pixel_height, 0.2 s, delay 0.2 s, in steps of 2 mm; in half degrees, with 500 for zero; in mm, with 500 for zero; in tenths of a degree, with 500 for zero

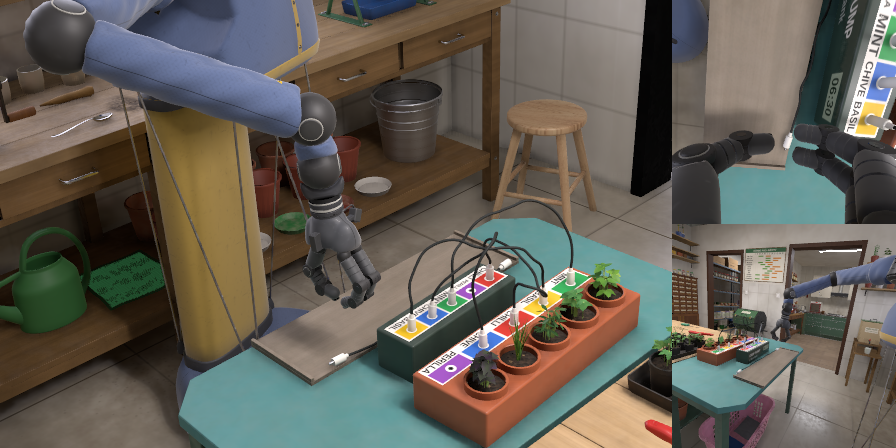R -54 989 1537, 10 99 -9, 75 -13 -65, 21, tips 0 -23 159, 15 20 160, -15 21 160. Base. Camera 1878, -3 47 88, 100 7 0

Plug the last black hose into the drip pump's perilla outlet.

R339330425499507501501t500500499m500500500 B500500500
